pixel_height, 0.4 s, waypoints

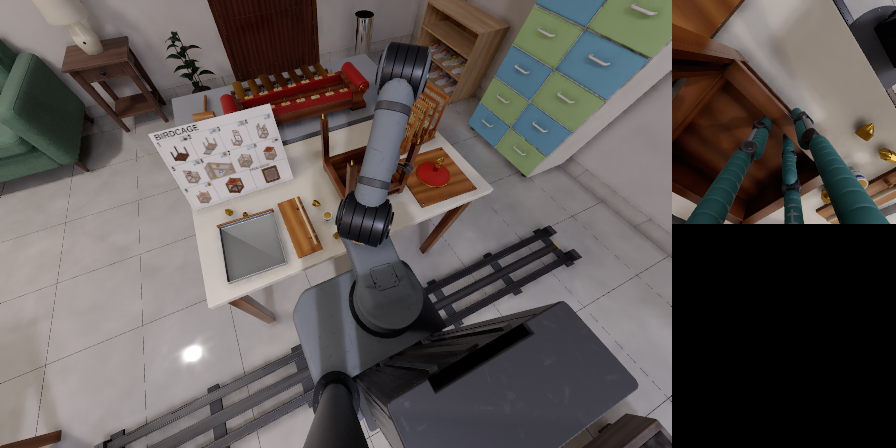R 158 751 577, -1 100 -1, 40 0 -91, 36. Base. Camera 803, 0 87 49, 100 0 0

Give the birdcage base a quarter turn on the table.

R376190053500491500491 B500500500
